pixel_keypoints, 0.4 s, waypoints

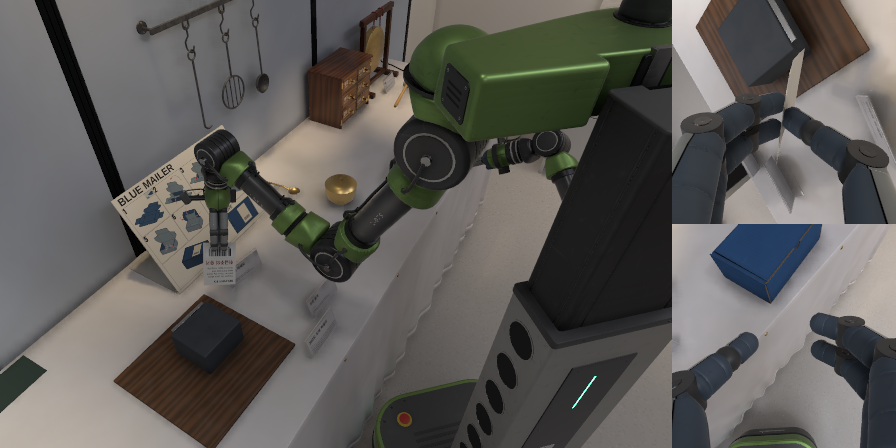R 409 -171 1344, -18 5 98, 97 -16 18, 40, tips 0 -29 146, 12 28 146, -12 28 146. L -281 49 1134, -2 98 18, -27 -18 95, 0, tips 0 7 143, 12 -7 145, -12 -8 145. Base. Camera 1006, 1 -74 -67

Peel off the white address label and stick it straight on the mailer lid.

R664397500631411500653407501t500500500i500501500m500500500 L432425556416489554413490555t500496498i500504498m500505498 B500501500
